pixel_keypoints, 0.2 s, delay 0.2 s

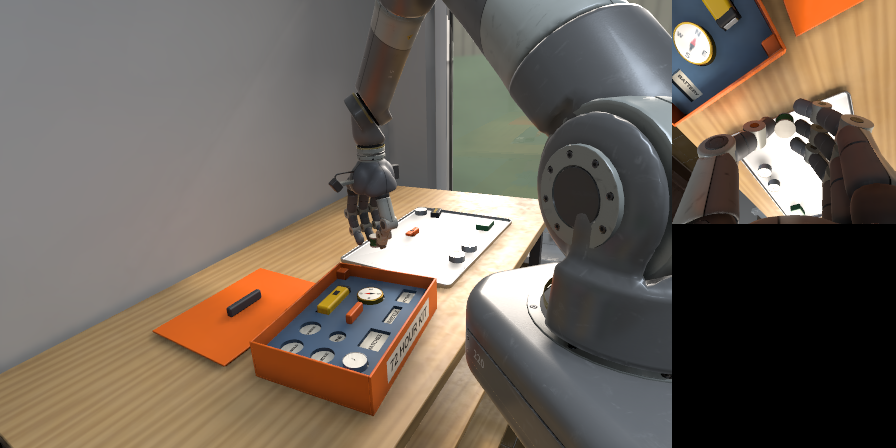R 90 25 977, 9 93 36, -45 -29 85, 24, tips 0 -24 176, 30 21 177, 0 24 178, -30 21 177. Base. Camera 484, -9 -93 -35

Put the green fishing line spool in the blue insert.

R522449395532536406522531392t500502499i500500500m500496499r500500500 B500500500
